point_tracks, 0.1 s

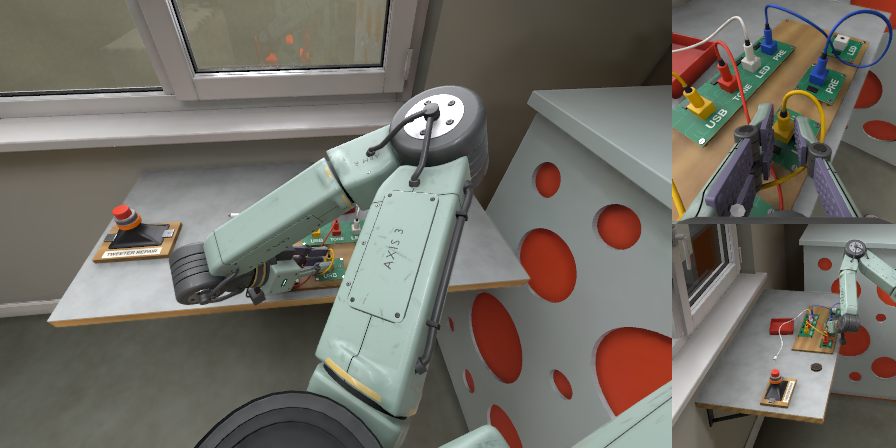R -30 78 585, 68 3 73, 58 58 -56, 19. Camera 528, 0 -70 -72
0: (271.7, 265.2, 0.497)
1: (315.4, 254.3, 0.596)
2: (326.0, 266.8, 0.573)

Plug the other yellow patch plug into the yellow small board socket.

0: (271.8, 265.0, 0.497)
1: (314.9, 253.6, 0.597)
2: (326.6, 267.5, 0.572)
